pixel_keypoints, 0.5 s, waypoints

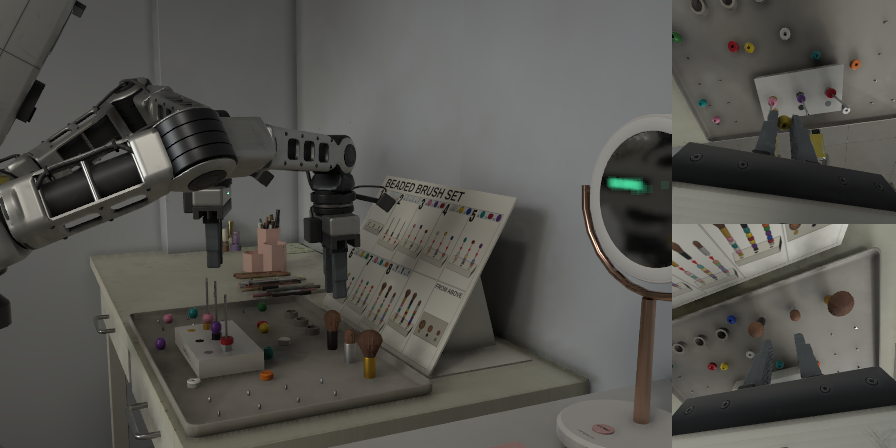R 0 100 1126, 3 99 17, 32 15 -94, 29. L -197 56 1165, 1 99 16, 3 16 -99, 17. Base. Camera 1147, 0 -99 -16

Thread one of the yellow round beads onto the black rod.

R522506495516613494527625494 L375453472377569474379562470 B500500500
